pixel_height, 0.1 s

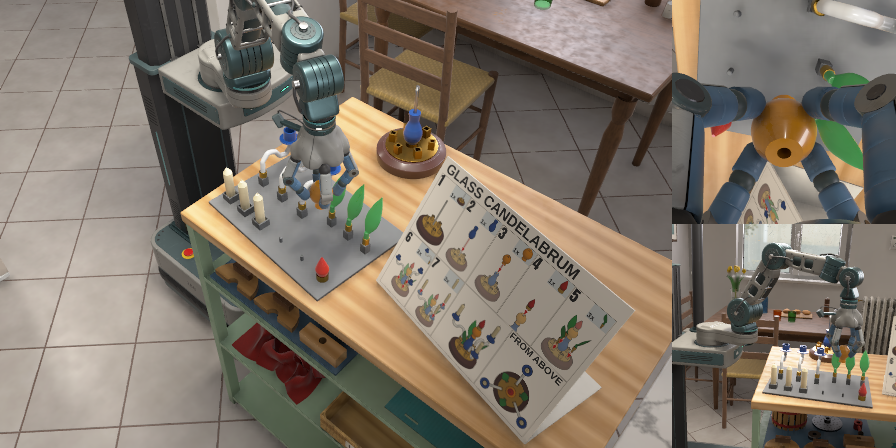R -33 888 943, 0 100 -1, 98 0 19, 43, tips 0 -31 156, 31 0 157, 0 31 157, -31 0 157. Base. Camera 1042, 0 72 69, 100 0 0

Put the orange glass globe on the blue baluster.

R334166184501501500485t500513495i478500491m500479491r521500491 B500500500
